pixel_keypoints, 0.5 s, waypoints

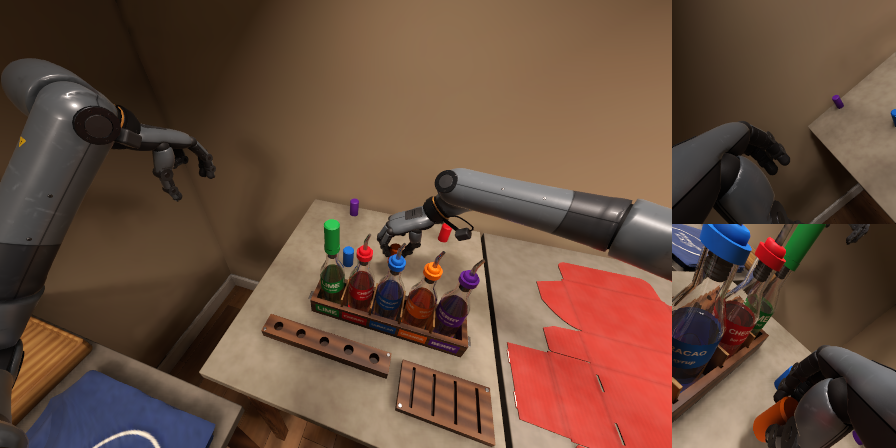R 155 71 671, -6 75 66, -98 -18 11, 23, tips 17 27 123, 25 66 124, 6 67 125, -13 41 58. L -290 -85 522, 2 71 70, -37 66 -65, 64, tips 16 -6 123, 27 -87 125, 6 -87 125, -13 -40 66. Base. Head 8 41. Camera 597, 0 -75 -66

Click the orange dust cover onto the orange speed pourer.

R586426322578499345565496343t501519495i499491498m500490496r500501499 L327347498340453499370418499t500500500i500500500m500500500r500500500 B500500500 E501500
